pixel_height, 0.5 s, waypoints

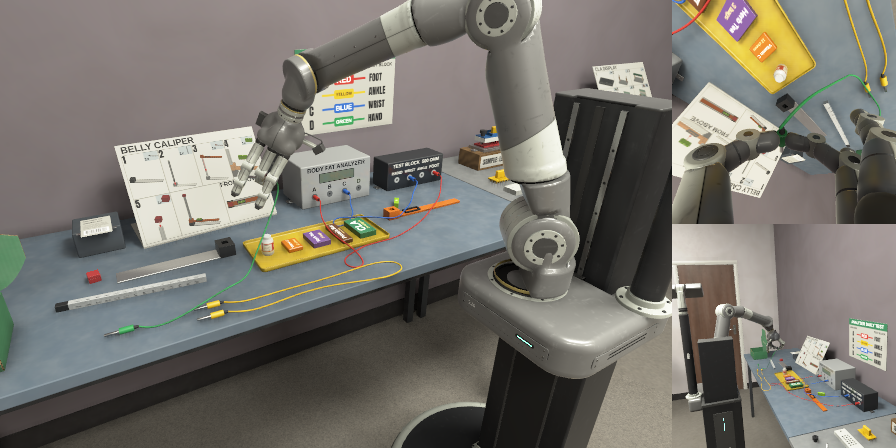R -177 363 1017, -41 89 21, -25 11 -96, 6, tips 0 -18 159, 30 95 176, 0 11 160, -30 95 176. Base. Camera 604, 0 43 90, 100 1 0

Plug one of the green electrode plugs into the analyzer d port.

R327165246497526495494t500516490i500501500m500476484r500500500 B500500500
